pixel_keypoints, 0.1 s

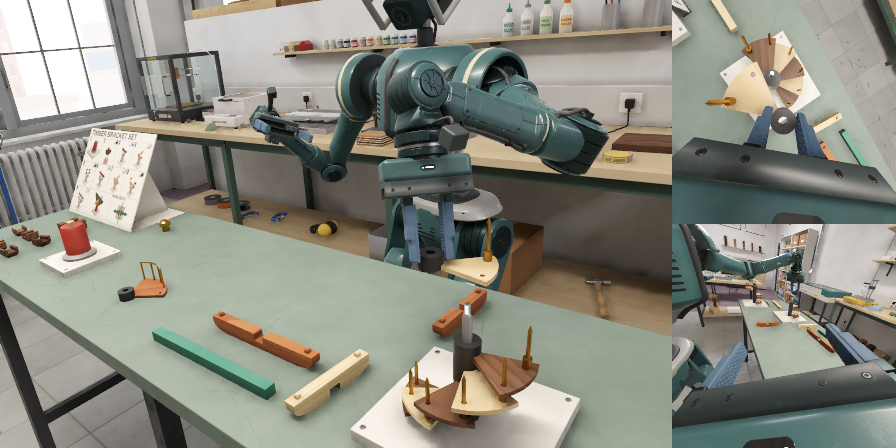R -122 -230 1271, 44 35 -83, -86 -12 -50, 110. L 122 36 644, 9 100 1, -100 9 -4, 32. Base. Camera 498, -8 -93 -35

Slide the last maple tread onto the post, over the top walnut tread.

R436351500 L596407470593552466624545471 B500500500
